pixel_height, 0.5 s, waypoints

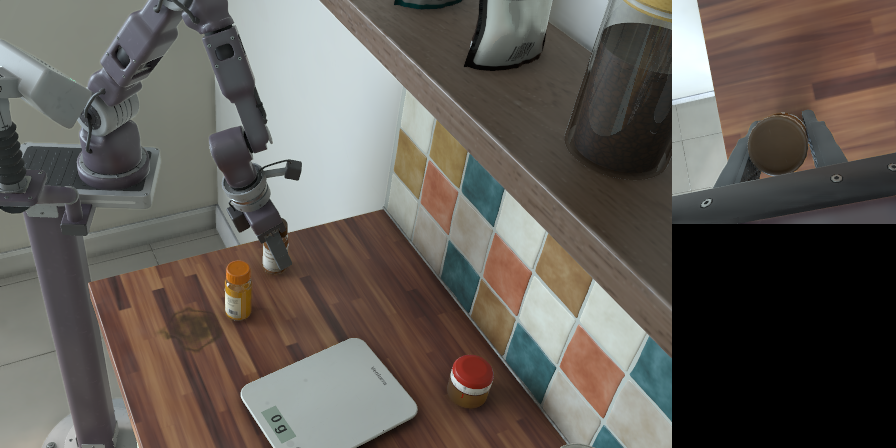R -28 915 986, 31 94 15, 44 0 -90, 41. Camera 952, 5 65 76, 100 -8 0

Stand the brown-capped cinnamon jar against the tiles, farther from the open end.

R316237078500500500495
